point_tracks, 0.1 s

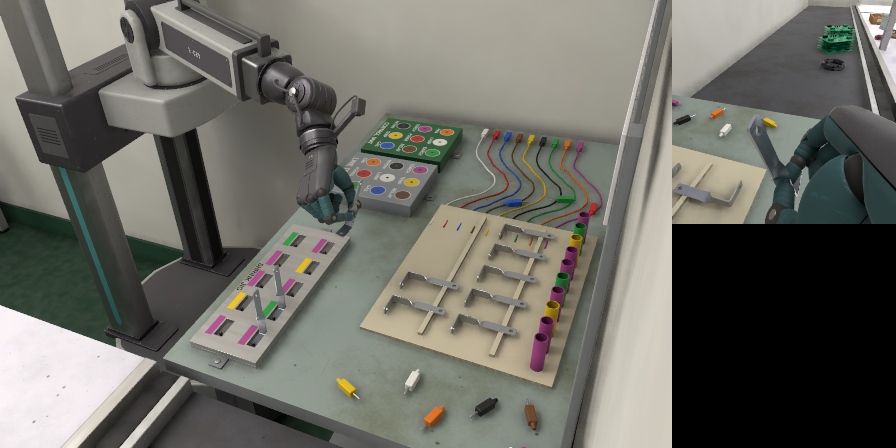R 27 -1 1029, 57 80 20, -49 52 -70, 0, tips 18 40 103, 20 52 102, 7 33 70, -8 28 64, -17 30 57. Base. Camera 1517, -7 -82 -57
0: (309.4, 162.7, 1.006)
1: (354.5, 219.4, 1.036)
2: (348.8, 225.7, 1.022)
3: (0.018, 0.040, 0.103)
4: (0.020, 0.052, 0.102)
5: (0.007, 0.033, 0.070)
6: (-0.008, 0.028, 0.064)
7: (-0.017, 0.030, 0.057)
base: (0.000, 0.000, 0.000)

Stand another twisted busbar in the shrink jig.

0: (310.1, 162.7, 1.006)
1: (355.1, 219.6, 1.036)
2: (349.4, 225.9, 1.022)
3: (0.020, 0.051, 0.097)
4: (0.022, 0.043, 0.096)
5: (0.007, 0.033, 0.069)
6: (-0.008, 0.029, 0.063)
7: (-0.017, 0.031, 0.057)
base: (-0.022, -0.014, 0.000)
